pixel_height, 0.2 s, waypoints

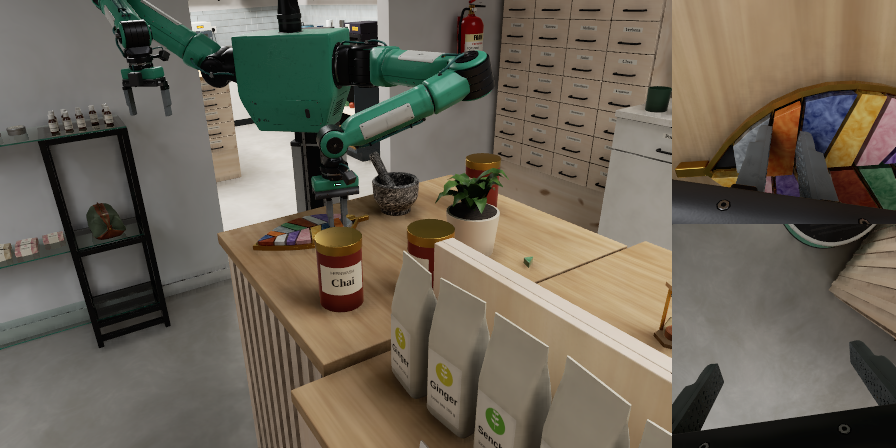R -550 292 1500, 0 100 0, 95 0 -32, 110. L -25 542 1224, 1 100 -1, -97 0 -23, 22. Base. Camera 581, -2 41 91, 100 5 0

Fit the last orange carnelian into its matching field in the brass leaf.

R150110289500500500500 L336221036500500500478 B500500500
